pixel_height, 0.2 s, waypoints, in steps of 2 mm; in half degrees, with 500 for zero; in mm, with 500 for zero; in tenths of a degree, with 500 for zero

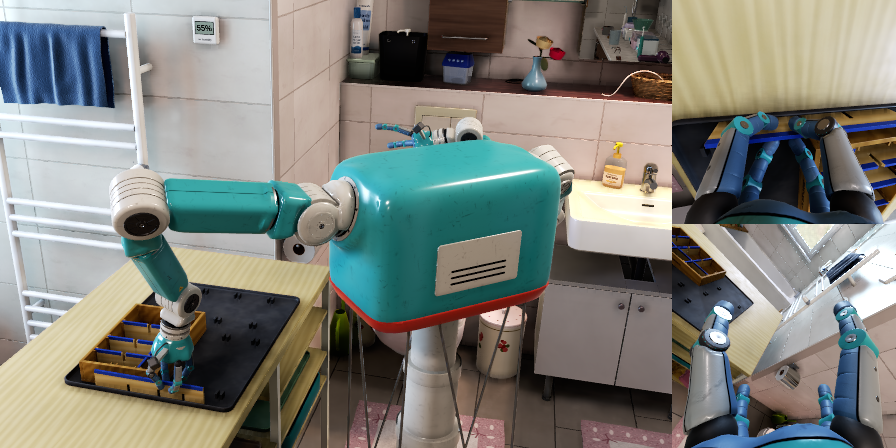R 140 554 1820, -93 31 20, 21 -1 98, 126, tips 0 -73 123, 72 0 123, 0 72 123, -72 0 123. L -340 905 1301, -17 98 4, -85 -13 -51, 19, tips 0 16 123, 18 0 123, 0 -17 123, -17 0 123. Base. Camera 1754, 1 38 92, 100 -1 0

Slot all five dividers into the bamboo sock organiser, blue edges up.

R386152600 L168383423500500500491t500495500i495500500m500505500r506500500
